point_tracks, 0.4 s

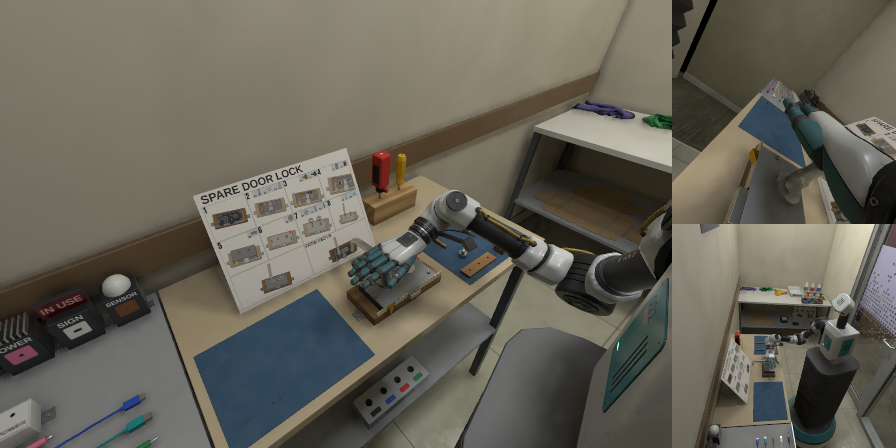R 115 146 754, -36 87 33, -73 -4 -68, 30, tips 56 104 74, 27 144 97, 5 153 102, -17 144 98, -39 120 88. Base. Camera 1452, -3 -79 -61
0: (406.8, 241.8, 0.715)
1: (391.1, 285.3, 0.771)
2: (377.7, 287.2, 0.737)
3: (0.056, 0.104, 0.074)
4: (0.027, 0.144, 0.097)
5: (0.005, 0.153, 0.102)
6: (-0.017, 0.144, 0.098)
7: (-0.039, 0.120, 0.088)
base: (0.000, 0.000, 0.000)

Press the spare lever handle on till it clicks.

0: (406.5, 244.1, 0.719)
1: (391.0, 287.2, 0.775)
2: (377.6, 289.2, 0.742)
3: (0.056, 0.103, 0.074)
4: (0.027, 0.143, 0.097)
6: (-0.018, 0.144, 0.098)
7: (-0.040, 0.123, 0.085)
